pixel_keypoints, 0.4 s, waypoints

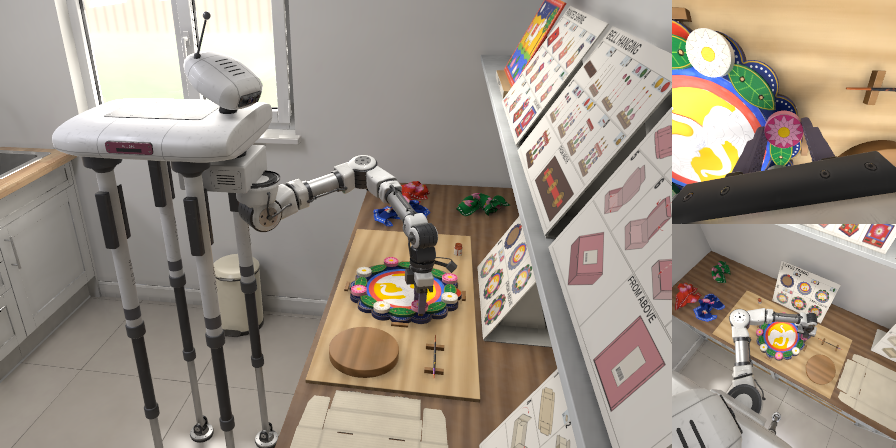R 246 235 1681, 1 90 43, 7 43 -90, 48. Base. Camera 1005, -2 -90 -43

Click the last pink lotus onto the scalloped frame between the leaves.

R586566504582610502586626507 B500500500
